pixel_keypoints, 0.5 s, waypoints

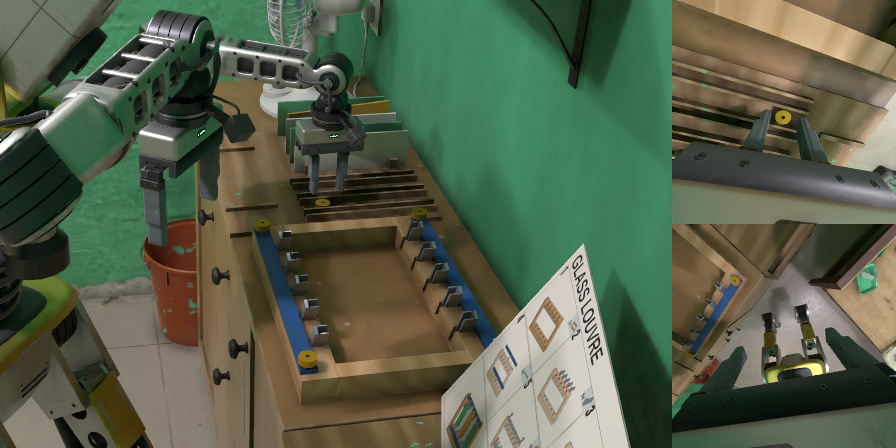R -177 -15 1244, -5 87 50, -38 44 -81, 110. L -16 -69 1876, -5 87 50, -95 10 -28, 37. Base. Camera 941, 5 -87 -50

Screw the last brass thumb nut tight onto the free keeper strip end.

R346339500 L490347506472442506501437506 B500500500
